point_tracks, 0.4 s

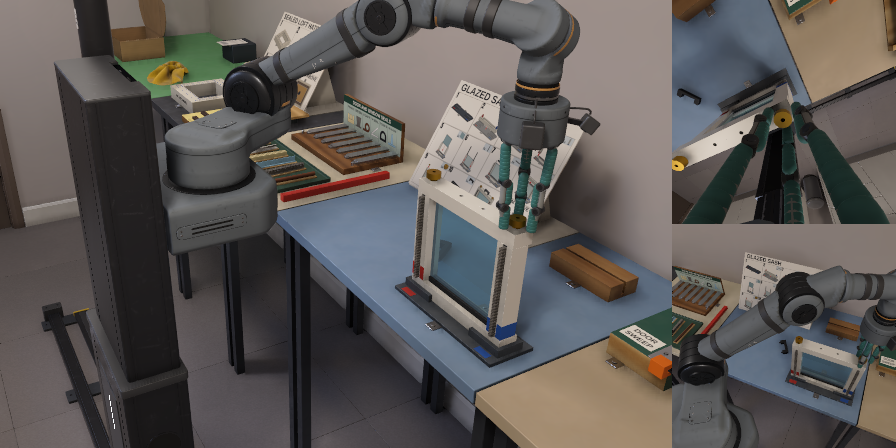R 292 -8 1142, -1 89 46, 72 33 -62, 34. Base. Camera 769, 1 -89 -45
0: (527.6, 147.6, 1.087)
1: (502.9, 212.4, 1.158)
2: (532.2, 223.2, 1.125)
base: (0.000, 0.000, 0.000)

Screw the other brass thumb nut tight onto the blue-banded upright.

0: (528.4, 147.1, 1.087)
1: (501.8, 218.0, 1.138)
2: (534.1, 216.6, 1.144)
